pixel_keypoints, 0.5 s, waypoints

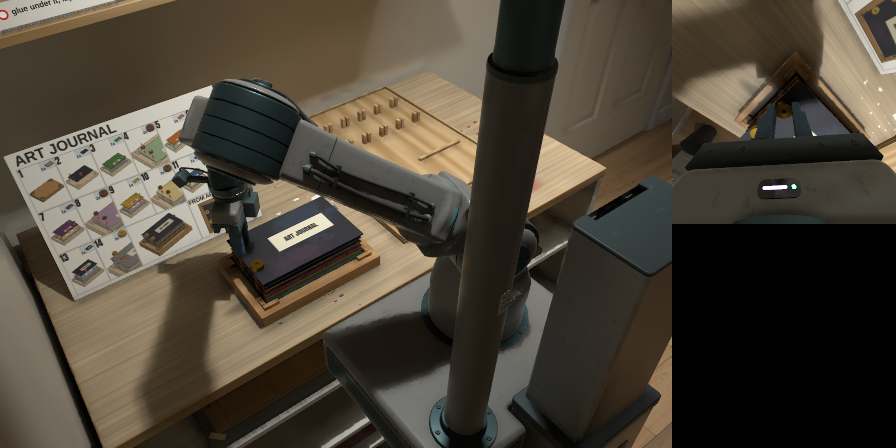R -178 36 1124, 5 75 66, 12 -66 74, 22. Base. Camera 863, -5 -75 -66

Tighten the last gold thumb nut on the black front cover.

R394453502410540499401516504
